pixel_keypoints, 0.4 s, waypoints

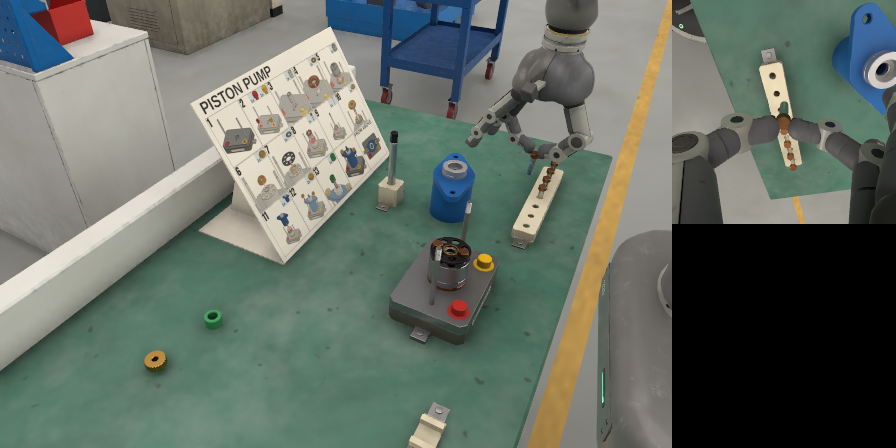R 332 -120 881, 1 79 62, -71 -43 56, 7, tips 0 -16 158, 30 101 174, 0 14 160, -30 101 174. Base. Camera 609, -1 -79 -61

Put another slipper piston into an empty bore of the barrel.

R690270400680386411668380406t500507496i500494503m500490495r500494503 B500500500
